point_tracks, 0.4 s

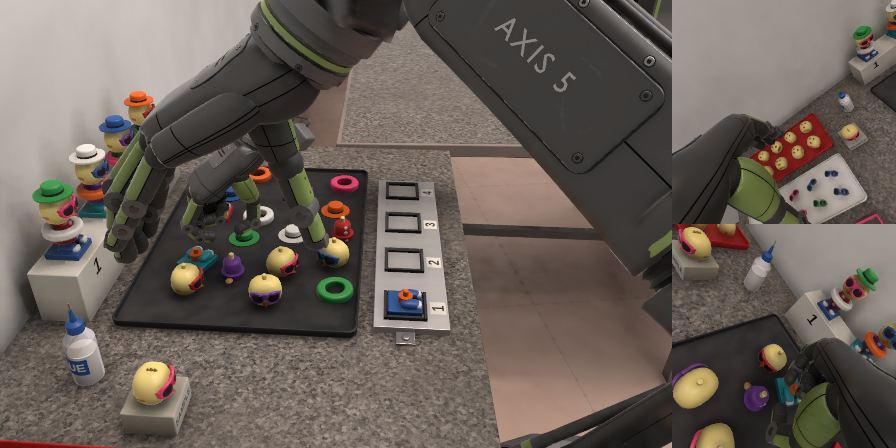R -150 21 850, 2 85 53, -91 23 -33, 12, tips 17 28 107, 17 66 108, 6 43 74, -10 40 66, -21 39 60. L -73 4 419, 0 84 54, 100 4 -7, 96, tips 15 12 123, 21 -106 124, 4 -106 125, -13 -107 122, -28 -104 102. Base. Camera 530, 0 -84 -54
0: (213.9, 159.0, 0.786)
1: (236.3, 235.2, 0.856)
2: (213.4, 240.9, 0.845)
3: (0.017, 0.028, 0.107)
4: (0.017, 0.066, 0.108)
5: (0.006, 0.043, 0.074)
6: (-0.010, 0.040, 0.066)
7: (-0.021, 0.039, 0.060)
10: (205.7, 52.3, 0.354)
11: (312.2, 232.4, 0.415)
12: (142.1, 225.9, 0.422)
13: (0.015, 0.012, 0.123)
14: (0.021, -0.106, 0.124)
15: (0.004, -0.106, 0.125)
16: (-0.013, -0.107, 0.122)
17: (-0.028, -0.104, 0.102)
base: (0.000, 0.000, 0.000)

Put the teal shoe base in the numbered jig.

0: (178.9, 155.5, 0.802)
1: (202.0, 229.3, 0.874)
2: (180.3, 237.0, 0.858)
3: (0.017, 0.027, 0.107)
4: (0.018, 0.066, 0.108)
5: (0.006, 0.044, 0.073)
6: (-0.010, 0.041, 0.065)
10: (205.9, 52.6, 0.354)
11: (312.1, 232.7, 0.415)
12: (142.1, 226.1, 0.423)
